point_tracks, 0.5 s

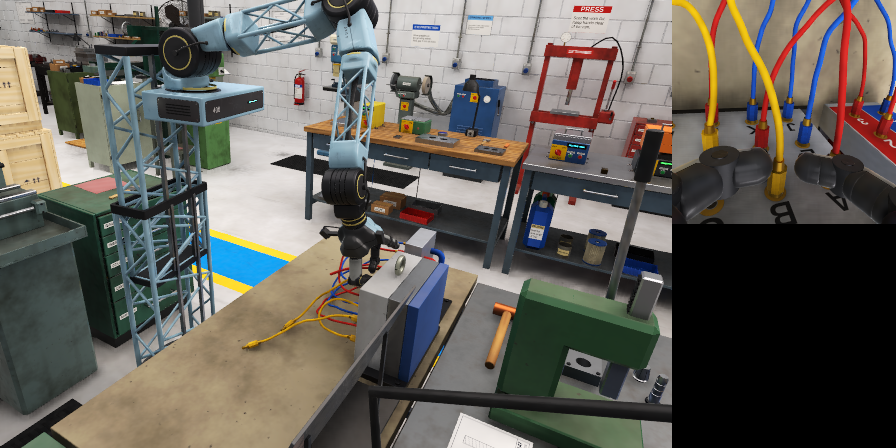R 88 133 1144, 25 78 57, 42 -62 67, 15, tips 0 -21 159, 30 116 164, 0 18 160, -30 118 163. Base. Camera 746, 5 -92 -40
0: (358.9, 239.3, 1.076)
1: (366.5, 279.5, 1.133)
2: (371.5, 269.9, 1.156)
3: (0.000, -0.021, 0.159)
4: (0.030, 0.116, 0.164)
5: (0.000, 0.018, 0.160)
6: (-0.030, 0.118, 0.163)
base: (0.000, 0.000, 0.000)

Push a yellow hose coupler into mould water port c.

0: (355.1, 231.6, 1.074)
1: (362.5, 272.9, 1.129)
2: (368.4, 262.2, 1.156)
3: (0.000, -0.023, 0.158)
4: (0.030, 0.125, 0.157)
5: (0.000, 0.022, 0.160)
6: (-0.030, 0.124, 0.157)
